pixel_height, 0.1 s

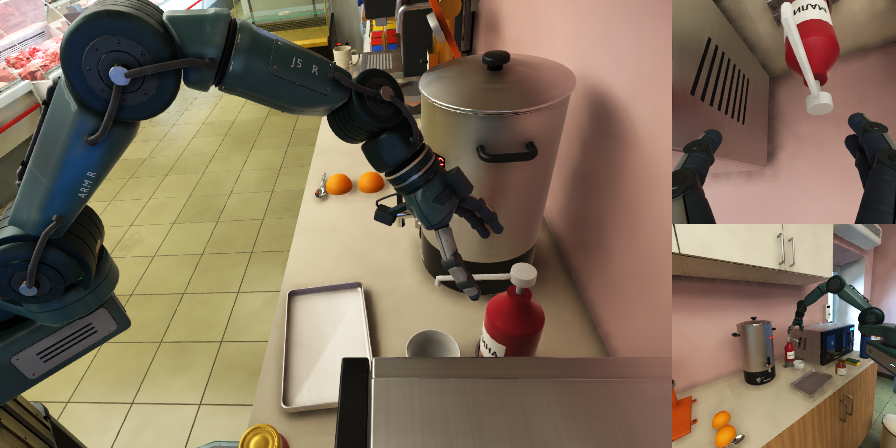R 129 375 375, 54 80 -25, 42 0 91, 97, tips 0 -56 122, 10 55 123, -10 55 123. Camera 672, -8 63 78, 99 13 0

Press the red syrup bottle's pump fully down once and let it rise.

R501261296500500498501t500499500i500499500m500499500
